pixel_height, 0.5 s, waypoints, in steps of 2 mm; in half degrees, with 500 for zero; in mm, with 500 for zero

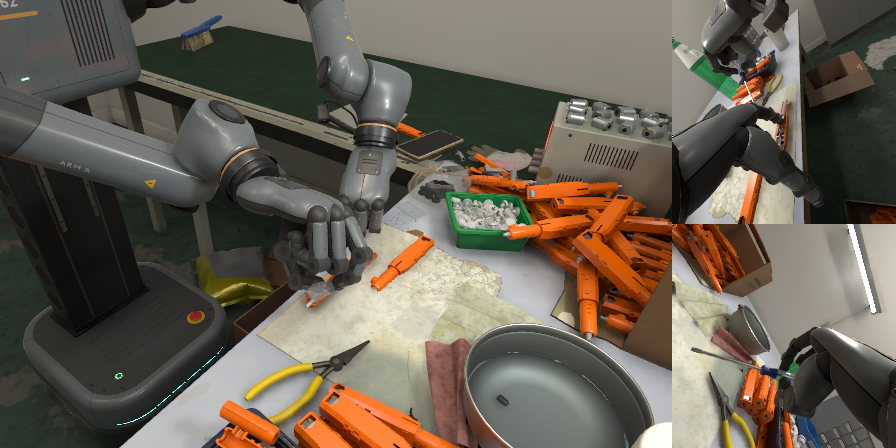R 0 326 342, 21 77 -60, 80 -49 -35, 1, tips 17 33 107, 25 56 109, 6 45 63, -14 43 57. L 35 412 554, 0 100 -4, 19 4 98, 73, tips 33 14 121, 30 -110 121, 6 -40 65, -13 -38 59. Camera 1192, 1 57 82, 100 -2 0

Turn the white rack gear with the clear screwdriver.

R328311422528522507499t502506498i499493496m500500500r500500500 L353236390500500500501t500500500i500500500m500500500r500501501
